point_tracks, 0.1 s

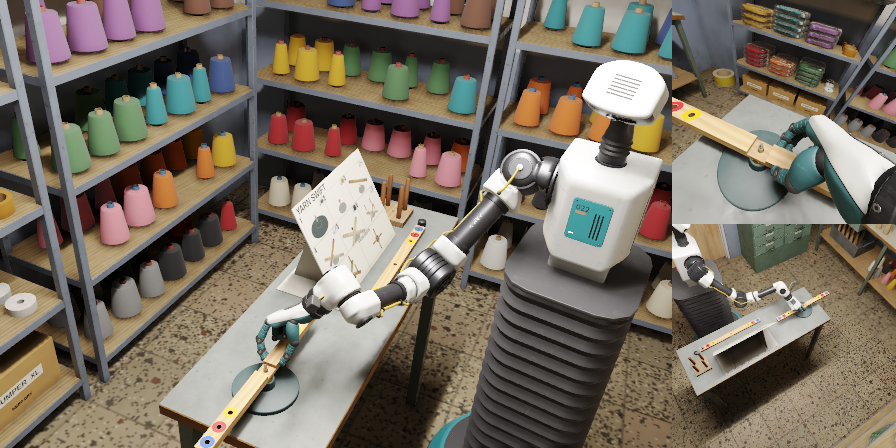R -135 296 1374, -21 97 14, -93 -24 27, 26, tips 17 28 124, 23 69 125, 8 68 125, -10 43 56, -22 42 51. Base. Camera 1044, 6 -85 -52
0: (284.8, 305.0, 1.357)
1: (283.3, 359.3, 1.368)
2: (264.7, 353.1, 1.381)
3: (0.017, 0.028, 0.124)
4: (0.023, 0.069, 0.125)
5: (0.008, 0.068, 0.125)
6: (-0.010, 0.043, 0.056)
7: (-0.022, 0.042, 0.051)
base: (0.000, 0.000, 0.000)

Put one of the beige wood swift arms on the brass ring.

0: (284.8, 304.8, 1.357)
1: (280.3, 358.2, 1.369)
2: (267.6, 354.0, 1.378)
3: (0.017, 0.042, 0.120)
4: (0.023, 0.064, 0.124)
5: (0.007, 0.060, 0.122)
6: (-0.010, 0.044, 0.055)
7: (-0.021, 0.041, 0.051)
